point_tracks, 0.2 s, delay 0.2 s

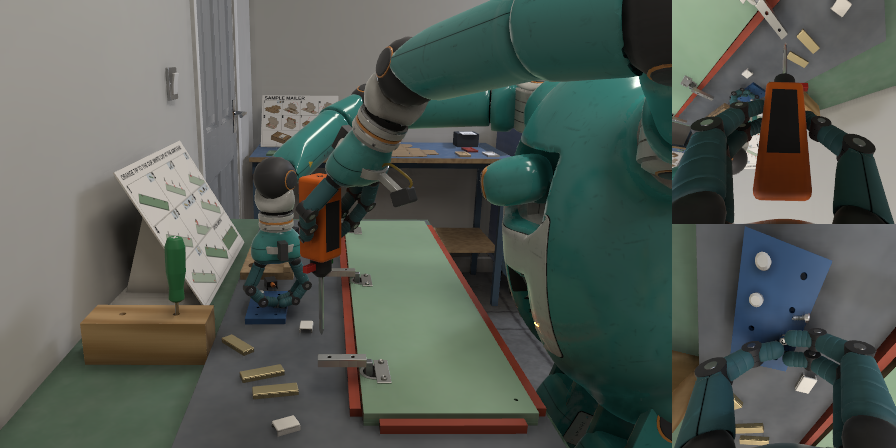R -103 148 1042, 0 96 27, 93 -10 36, 0, tips 0 -9 129, 12 9 130, -12 5 129. L -18 4 751, -42 71 57, -66 20 -73, 35, tips 0 26 145, 12 -26 146, -12 -26 146. Base. Camera 461, 1 -96 -27
0: (275.7, 241.8, 1.009)
1: (271.9, 306.5, 1.038)
2: (282.7, 304.8, 1.045)
3: (0.000, -0.009, 0.129)
4: (0.012, 0.009, 0.130)
5: (-0.012, 0.005, 0.129)
10: (362.5, 154.3, 0.682)
11: (306.5, 230.8, 0.731)
12: (335.5, 222.0, 0.771)
13: (0.000, 0.026, 0.145)
14: (0.012, -0.026, 0.146)
15: (-0.012, -0.026, 0.146)
base: (0.000, 0.000, 0.000)

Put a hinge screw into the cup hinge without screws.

0: (275.5, 234.9, 1.006)
1: (271.7, 300.0, 1.035)
2: (282.5, 298.4, 1.042)
3: (0.000, -0.007, 0.128)
4: (0.012, 0.005, 0.129)
10: (362.9, 153.4, 0.682)
11: (310.9, 228.7, 0.736)
12: (332.1, 222.4, 0.765)
13: (0.000, -0.004, 0.132)
14: (0.012, 0.002, 0.136)
15: (-0.012, 0.000, 0.136)
